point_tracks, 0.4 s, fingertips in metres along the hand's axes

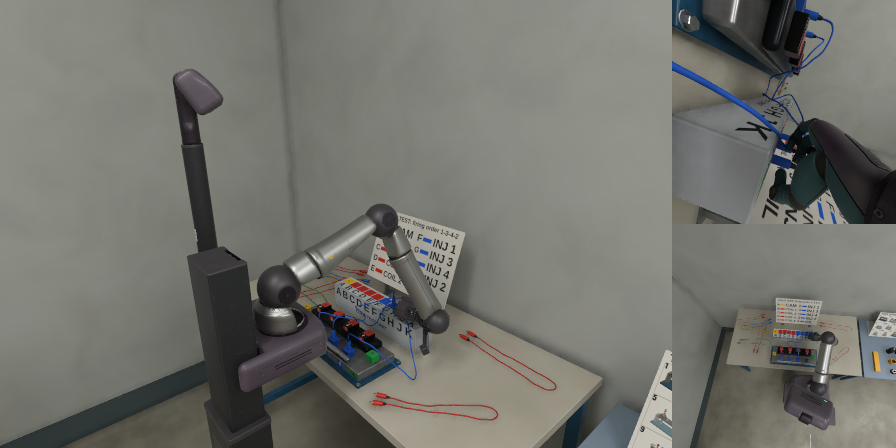R 270 311 1481, 36 9 93, -92 -12 37, 17, tips 17 25 106, 17 71 108, 6 43 74, -10 40 66, -22 39 59. Base. Camera 903, -4 -95 -32
0: (403.6, 314.0, 1.370)
1: (415.7, 311.2, 1.474)
2: (405.6, 309.1, 1.488)
3 thumb: (0.017, 0.025, 0.106)
4 index: (0.017, 0.071, 0.108)
5 middle: (0.006, 0.043, 0.074)
6 ring: (-0.010, 0.040, 0.066)
7 little: (-0.022, 0.039, 0.059)
base: (0.000, 0.000, 0.000)

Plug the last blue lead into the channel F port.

0: (400.5, 305.5, 1.332)
1: (417.1, 304.9, 1.430)
2: (401.0, 300.9, 1.453)
3 thumb: (0.015, 0.010, 0.117)
4 index: (0.015, 0.087, 0.121)
7 little: (-0.021, 0.039, 0.058)
